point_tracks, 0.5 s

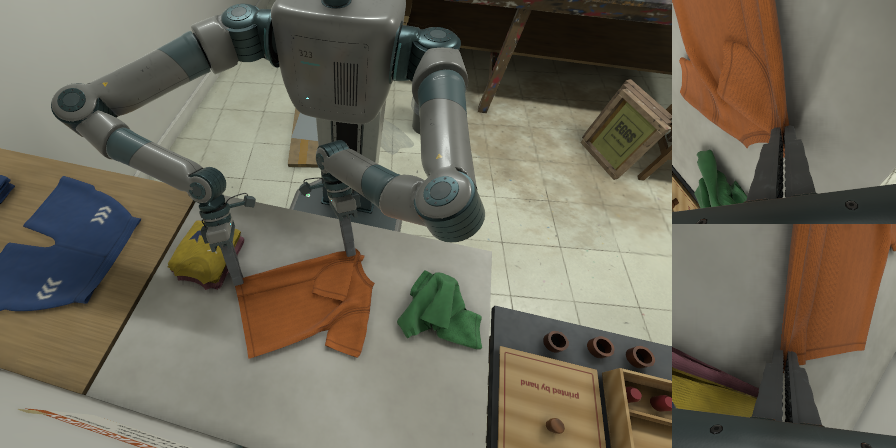R -255 142 915, 17 90 41, 20 37 -91, 4. L 38 71 951, 17 90 40, -20 -37 91, 4. Base. Camera 875, -2 -52 -85
0: (223.2, 237.1, 0.866)
1: (237.2, 275.3, 0.926)
2: (236.7, 280.1, 0.904)
10: (341.9, 208.8, 0.903)
11: (348.0, 247.5, 0.962)
12: (350.1, 251.3, 0.940)
base: (0.000, 0.000, 0.000)

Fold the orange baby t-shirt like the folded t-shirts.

0: (223.2, 237.0, 0.865)
1: (237.3, 273.9, 0.931)
2: (236.5, 281.6, 0.896)
10: (342.2, 208.7, 0.902)
11: (347.9, 246.5, 0.966)
12: (351.0, 252.3, 0.934)
